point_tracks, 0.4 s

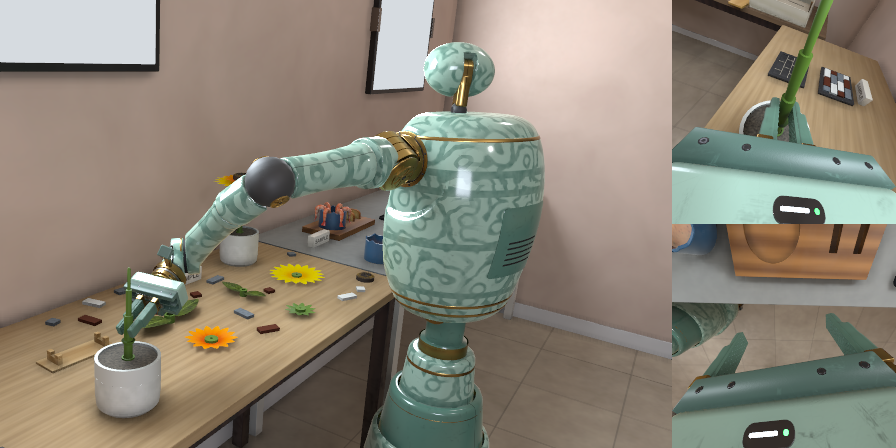R 377 -69 2243, -9 96 28, 25 -25 94, 110. L -386 193 1199, -35 61 -72, -94 -18 30, 14. Base. Camera 1508, 9 -96 -28
0: (448.2, 169.4, 2.210)
1: (441.6, 207.4, 2.182)
2: (445.2, 199.3, 2.304)
10: (162.0, 283.7, 1.285)
11: (119.6, 325.0, 1.204)
12: (135.1, 329.3, 1.194)
base: (0.000, 0.000, 0.000)

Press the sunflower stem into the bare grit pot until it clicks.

0: (447.5, 168.9, 2.208)
1: (441.0, 207.0, 2.180)
2: (444.7, 198.8, 2.302)
10: (160.9, 285.1, 1.284)
11: (121.8, 327.8, 1.201)
12: (130.8, 330.3, 1.195)
